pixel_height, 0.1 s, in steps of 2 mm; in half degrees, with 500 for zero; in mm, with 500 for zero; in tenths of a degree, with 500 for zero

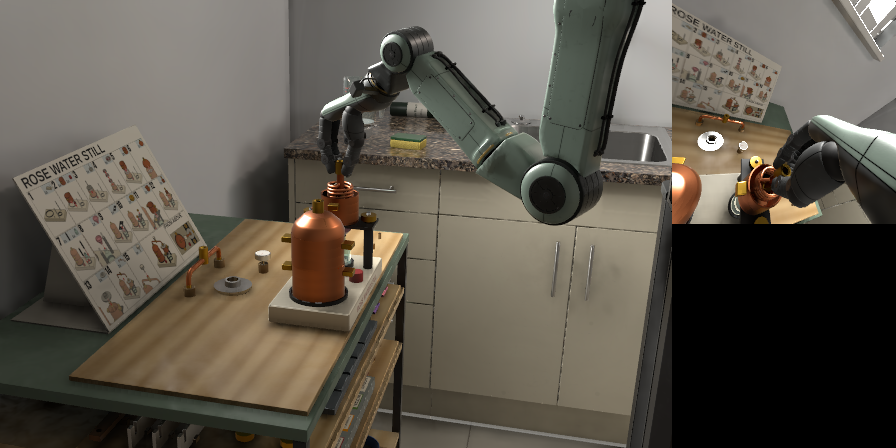R 13 401 1461, -5 100 4, -65 -6 76, 9, tips 20 42 148, 31 71 150, 7 70 149, -14 52 68. Base. Camera 1504, 0 33 94, 100 -1 0

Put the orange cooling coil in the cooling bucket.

R341167549500500500491t500511497i499494498m500496498r500499500 B500500500
